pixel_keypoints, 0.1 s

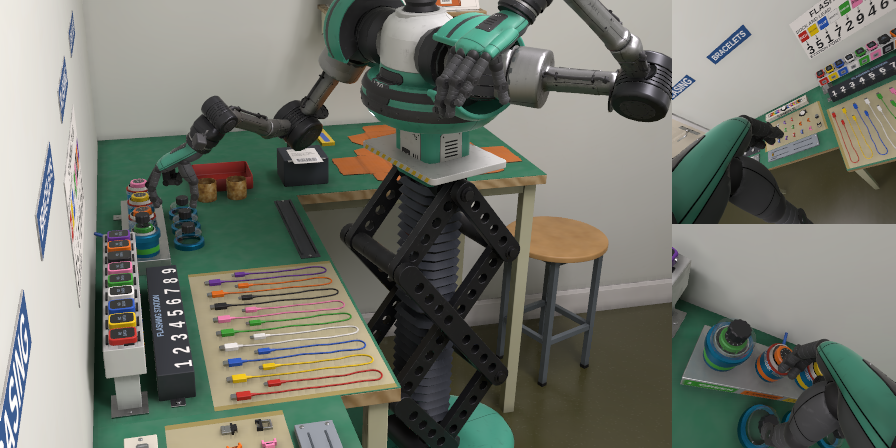R -348 -49 1926, 0 91 40, -99 -5 10, 62, tips 14 8 124, 24 85 125, 6 86 125, -10 40 66, -22 39 59. L 204 -183 1329, 0 92 40, 88 -19 44, 96, tips 15 12 123, 21 -106 124, 4 -106 125, -13 -107 122, -28 -104 102. Base. Camera 1634, 0 -92 -39

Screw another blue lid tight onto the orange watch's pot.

R341389508365466512324468505t500499500i501500500m500500500r500500499l500500500 L640196500 B500500500
